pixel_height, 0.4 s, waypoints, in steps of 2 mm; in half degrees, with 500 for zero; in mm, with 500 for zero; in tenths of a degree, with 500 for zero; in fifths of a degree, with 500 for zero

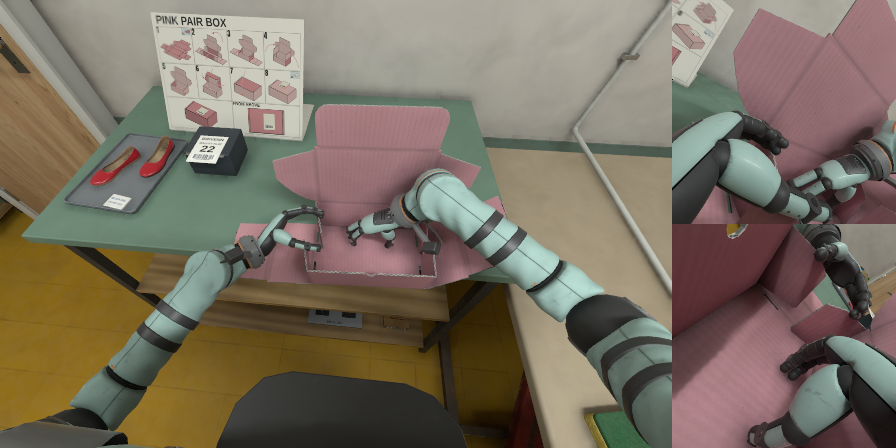R 74 543 341, 1 100 8, -99 -1 14, 61, tips 12 4 104, 17 77 105, 4 77 105. L -41 465 322, 99 11 -5, -6 9 -99, 66, tips 19 1 106, 18 -77 106, 5 -78 105. Base. Head 6 50. Camera 1407, -1 81 59, 100 1 0

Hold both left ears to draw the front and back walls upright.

R371244428499500499501t501499500i501500500m500500500 L315229470503500499501t494502499i500500500m499500500 B500500500
